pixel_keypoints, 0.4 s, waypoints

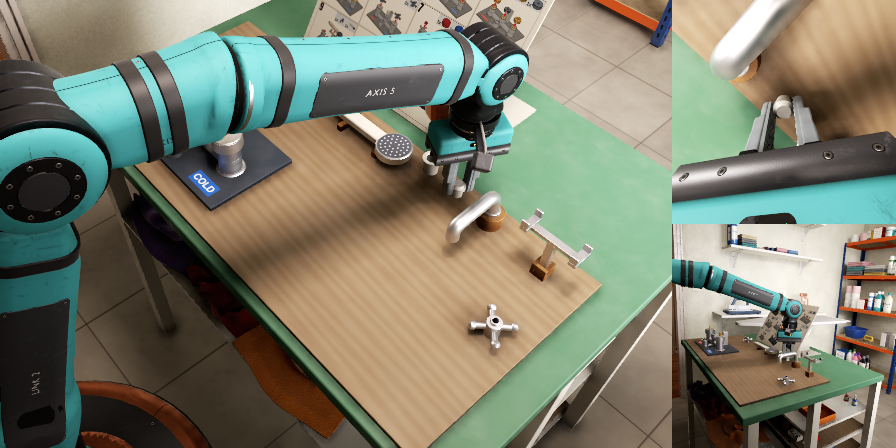R 187 -62 1016, -1 63 78, -97 18 -16, 22. Camera 790, 1 -63 -78

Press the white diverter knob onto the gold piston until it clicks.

R598274445597370449577375451
